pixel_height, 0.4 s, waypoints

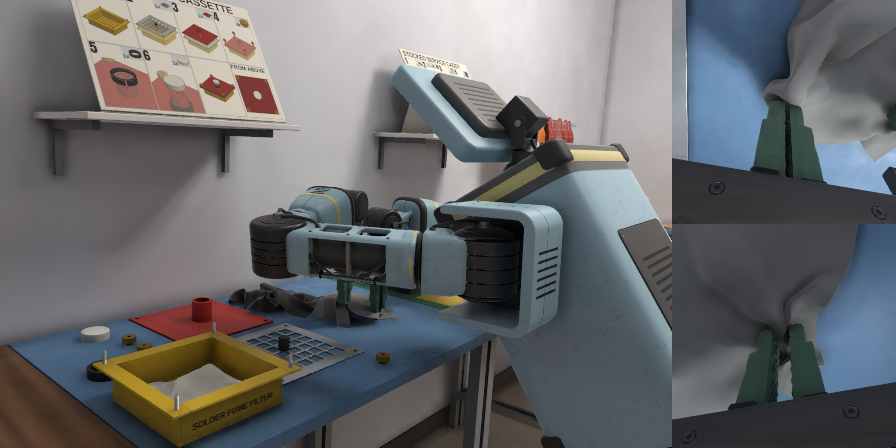R 117 397 1298, 0 100 0, 77 0 64, 11. L 32 347 1199, 0 100 0, 67 0 75, 2. Base. Camera 410, 1 15 99, 100 -4 0

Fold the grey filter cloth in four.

R379307011500500500509 L343297063500500500498 B500500500
